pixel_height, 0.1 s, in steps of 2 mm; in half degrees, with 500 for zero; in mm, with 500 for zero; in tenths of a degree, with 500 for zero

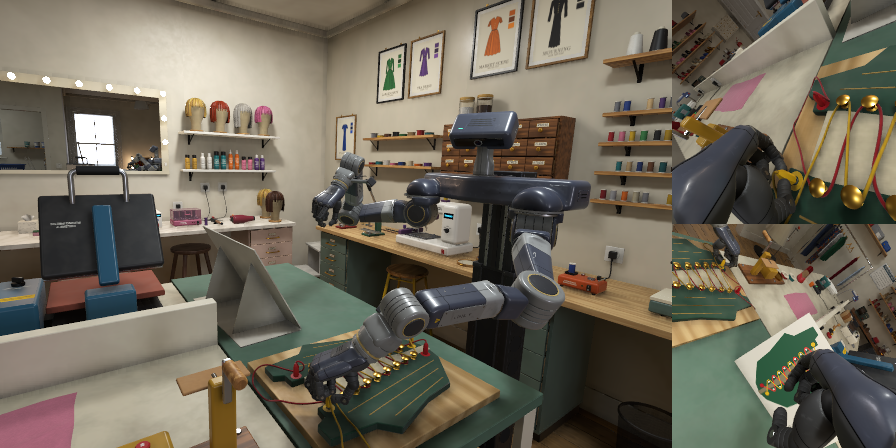R -26 214 1195, -14 98 10, -57 0 -82, 11, tips 18 28 107, 18 65 107, 6 43 74, -10 40 66, -21 39 60. L -4 454 640, -9 100 -2, 99 9 -11, 1, tips 16 -35 106, 19 -56 109, 7 -46 62, -10 -43 56, -22 -42 50. Base. Camera 1380, 0 17 99, 100 -3 0

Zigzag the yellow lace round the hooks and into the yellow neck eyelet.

R325227583500500500501t500500500i500500500m500500500r500500500l500500500 L326407458500500499499t504477486i505523482m500500500r500500500l500500500 B500500500
